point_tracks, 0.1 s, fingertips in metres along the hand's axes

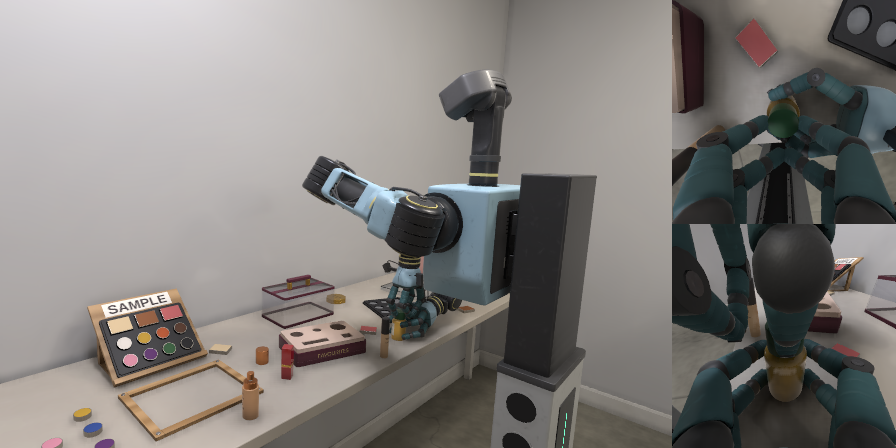R 179 294 1188, -78 29 -55, -61 -14 78, 28, tips 19 -21 130, 19 23 131, -19 26 131, -19 -23 130. L 195 248 1169, -5 99 16, 76 -7 65, 25, tips 19 20 130, 19 -21 131, -19 -5 125, -19 6 126. Base. Camera 497, 3 -99 -15
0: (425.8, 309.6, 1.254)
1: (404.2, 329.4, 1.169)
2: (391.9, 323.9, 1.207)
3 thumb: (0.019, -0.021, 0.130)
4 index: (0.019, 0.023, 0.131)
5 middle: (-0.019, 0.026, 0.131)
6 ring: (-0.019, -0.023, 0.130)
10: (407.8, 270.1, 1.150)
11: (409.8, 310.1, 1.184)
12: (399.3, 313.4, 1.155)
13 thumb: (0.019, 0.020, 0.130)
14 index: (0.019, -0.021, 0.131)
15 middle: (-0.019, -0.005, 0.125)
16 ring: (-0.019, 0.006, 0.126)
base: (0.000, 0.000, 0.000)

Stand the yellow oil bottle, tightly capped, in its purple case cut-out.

0: (425.8, 309.7, 1.254)
1: (402.2, 328.6, 1.175)
2: (393.7, 324.7, 1.201)
3 thumb: (0.019, -0.004, 0.124)
4 index: (0.019, -0.008, 0.116)
5 middle: (-0.019, -0.007, 0.116)
6 ring: (-0.019, 0.007, 0.117)
10: (403.9, 270.6, 1.145)
11: (406.4, 312.2, 1.167)
12: (395.7, 312.3, 1.163)
13 thumb: (0.019, -0.001, 0.122)
14 index: (0.019, 0.011, 0.116)
15 middle: (-0.019, 0.009, 0.118)
16 ring: (-0.019, -0.008, 0.118)
